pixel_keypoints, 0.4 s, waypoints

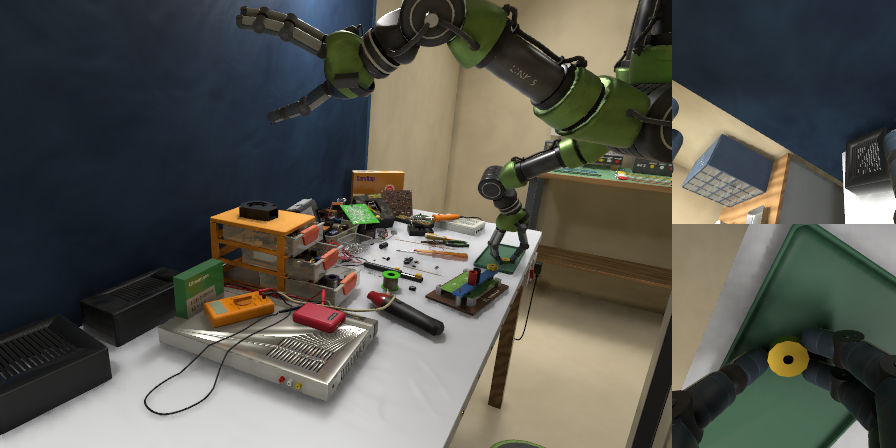R 500 100 1256, -3 95 30, -100 -2 -6, 20, tips 0 -18 145, 12 20 147, -12 19 147. L -98 -210 593, -99 1 15, 12 64 76, 126, tips 0 75 145, 12 -74 147, -12 -74 147. Base. Camera 475, 3 -95 -30

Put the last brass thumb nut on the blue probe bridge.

R674492500671550500664550501t500518492i500487495m500487495 L514264500 B500500500
